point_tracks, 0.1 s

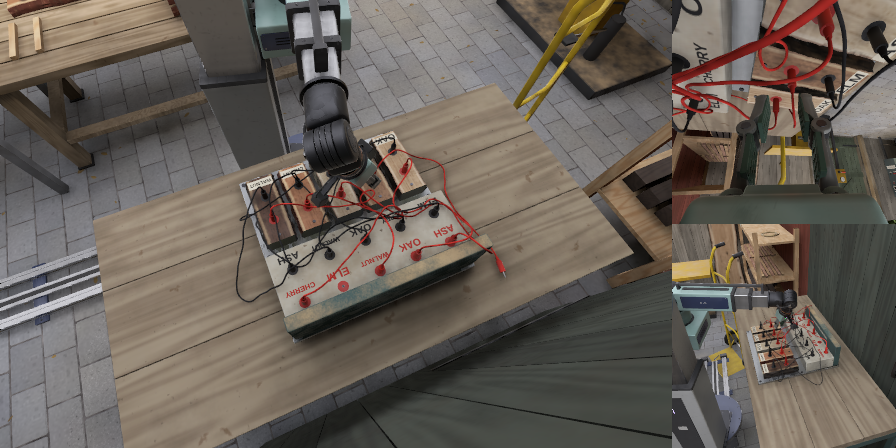R 70 -105 755, 34 7 94, -68 -67 30, 30. Base. Camera 1606, -1 -41 -91
0: (350.5, 162.1, 0.643)
1: (375.0, 182.3, 0.747)
2: (359.0, 168.2, 0.763)
base: (0.000, 0.000, 0.000)

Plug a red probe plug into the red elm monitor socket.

0: (378.9, 148.5, 0.602)
1: (391.3, 179.9, 0.711)
2: (372.8, 166.2, 0.724)
